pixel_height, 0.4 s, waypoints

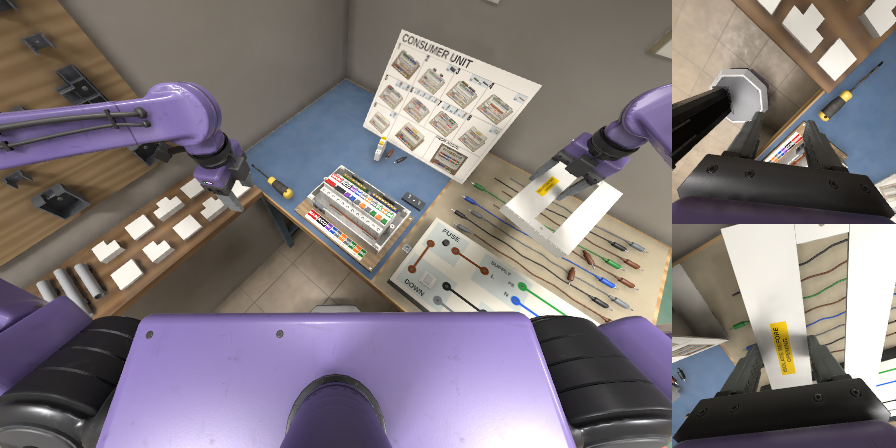R 538 462 337, -1 100 2, 60 2 -80, 64. L -217 431 287, 0 100 0, 19 0 98, 57. Base. Head 0 64. Camera 618, 0 90 44, 100 0 0

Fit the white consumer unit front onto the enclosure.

R483177162505558503490 L240193188 B500500500
